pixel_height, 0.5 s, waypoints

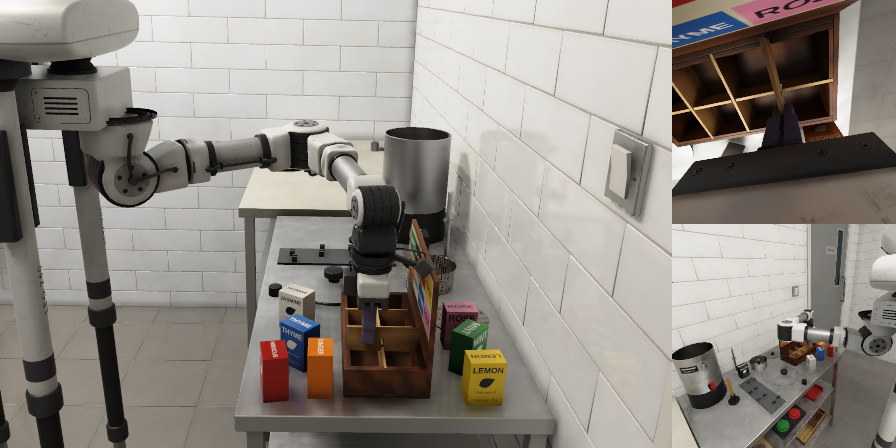R 65 534 954, -2 100 1, 2 1 -100, 3. Base. Camera 607, 1 34 94, 100 -2 0

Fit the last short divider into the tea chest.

R366340059499502498497
